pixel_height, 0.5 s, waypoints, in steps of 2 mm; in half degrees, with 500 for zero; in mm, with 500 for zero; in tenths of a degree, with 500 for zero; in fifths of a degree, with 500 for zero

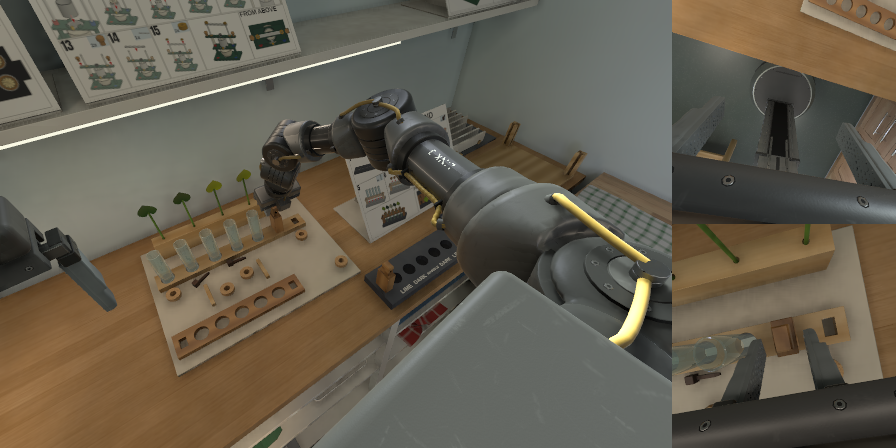R -173 620 658, -24 91 35, 83 0 56, 38. L -270 269 123, 0 100 0, 77 0 64, 110. Base. Head -40 46. Camera 1617, 0 72 69, 100 0 0

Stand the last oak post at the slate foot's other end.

R274216476 L027335674
